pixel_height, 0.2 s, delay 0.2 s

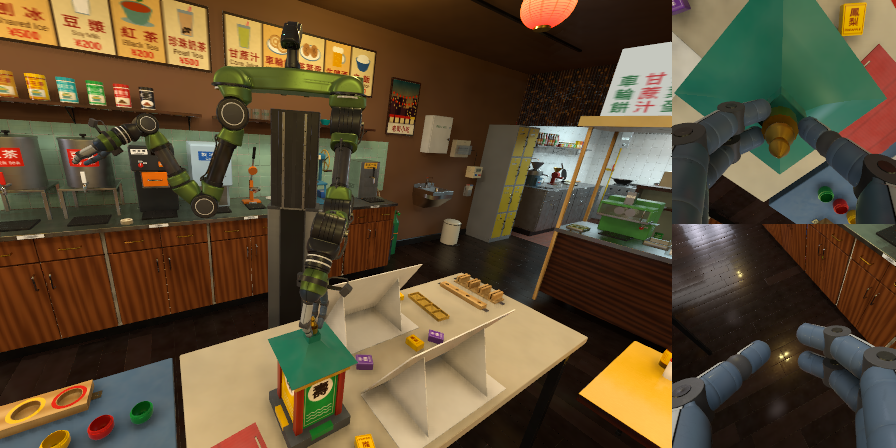R -863 151 981, -82 56 -9, -11 0 99, 20, tips 0 -19 146, 12 18 146, -12 18 146. L -25 443 559, 0 100 0, -32 0 -95, 22, tips 0 19 146, 12 -18 147, -12 -21 147. Base. Camera 722, 2 31 95, 100 -7 0

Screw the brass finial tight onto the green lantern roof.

R081159571500500500499t500500500i500500500m500500500 L311325279500527500482t500490497i500506498m500509498 B500500500
